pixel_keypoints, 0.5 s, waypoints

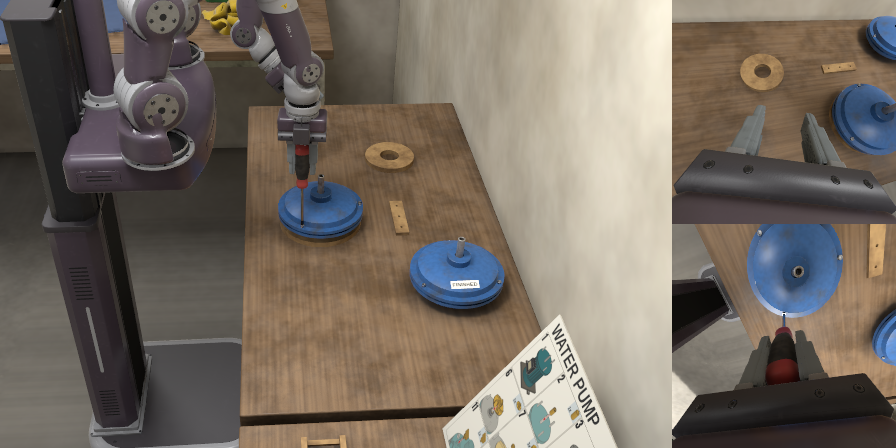R -68 -118 1595, -3 79 61, 100 4 0, 31. L -55 -292 1867, 68 67 28, -26 59 -76, 48. Base. Camera 1080, 2 -79 -61

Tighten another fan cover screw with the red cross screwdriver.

R468339500464412503470418496 L441262500
